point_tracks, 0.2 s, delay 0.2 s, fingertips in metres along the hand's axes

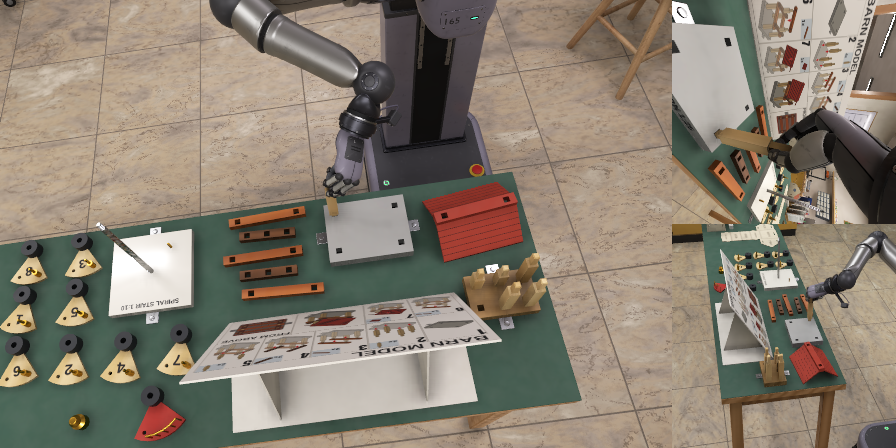R -11 -65 960, -54 46 71, 11 87 -48, 0, tips 12 31 104, 13 49 105, 6 38 53, -9 36 47. Base. Camera 958, -9 -43 -90
0: (367.5, 150.0, 0.874)
1: (328.4, 182.2, 0.964)
2: (329.5, 191.6, 0.955)
3 thumb: (0.012, 0.031, 0.104)
4 index: (0.013, 0.049, 0.105)
5 middle: (0.006, 0.038, 0.053)
6 ring: (-0.009, 0.036, 0.047)
base: (0.000, 0.000, 0.000)

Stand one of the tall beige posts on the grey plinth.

0: (367.4, 153.4, 0.885)
1: (328.8, 185.0, 0.975)
2: (329.9, 194.2, 0.965)
3 thumb: (0.013, 0.039, 0.101)
4 index: (0.015, 0.041, 0.103)
